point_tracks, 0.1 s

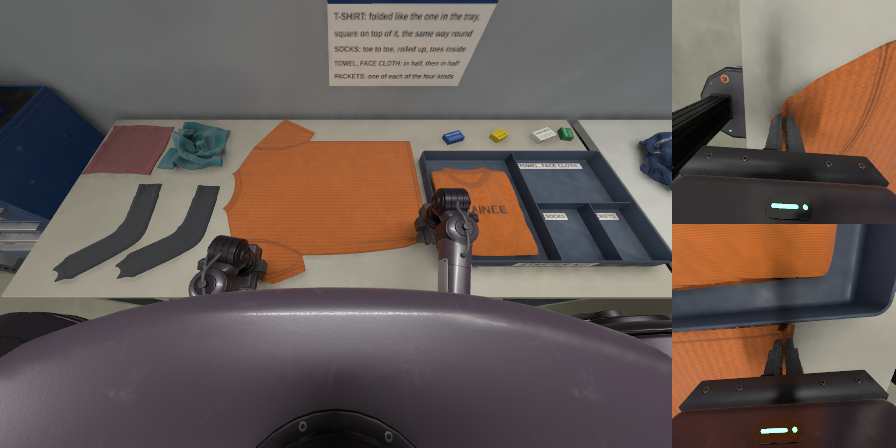R 273 44 720, 0 46 89, 1 89 -46, 4. L -227 154 664, 0 45 89, 0 -89 45, 5. Base. Head 0 63. Camera 676, 0 -45 -89
0: (434.7, 218.9, 0.614)
1: (419.4, 233.3, 0.726)
2: (420.8, 240.2, 0.715)
10: (243.7, 263.4, 0.557)
11: (259.0, 270.9, 0.670)
12: (257.7, 279.3, 0.658)
base: (0.000, 0.000, 0.000)
head: (-0.001, 1.100)

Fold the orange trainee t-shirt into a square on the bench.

0: (435.2, 217.1, 0.611)
1: (419.6, 231.6, 0.724)
2: (421.1, 239.0, 0.712)
10: (242.6, 258.8, 0.550)
11: (258.2, 266.9, 0.663)
12: (256.9, 275.9, 0.651)
head: (0.001, 1.099)
